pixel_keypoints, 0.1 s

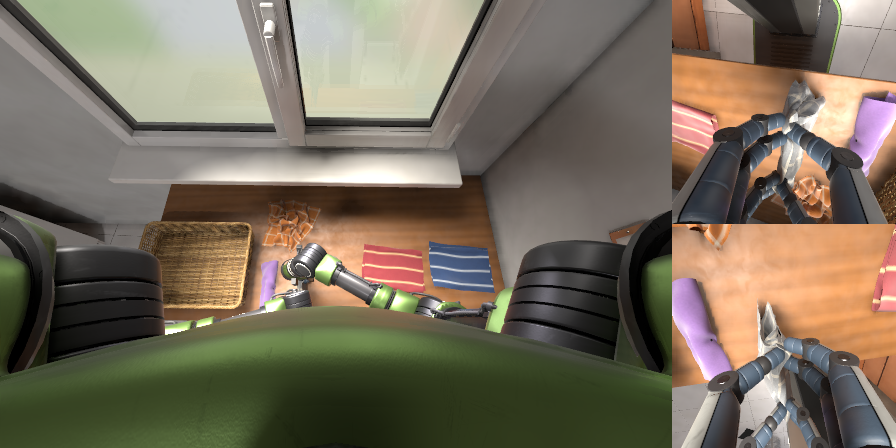R -114 194 901, 11 41 91, 99 -4 -11, 0, tips 0 -8 144, 12 8 145, -12 5 147. L -116 284 866, 22 29 93, -98 7 20, 0, tips 0 12 145, 12 -7 146, -12 -2 147. Base. Head 0 69. Camera 1054, 0 -36 -93

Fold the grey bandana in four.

R467568511472579510477579510t500518490i500488494m500482491 L460622511470621510475621510t500478489i500515493m500518491 B500500500
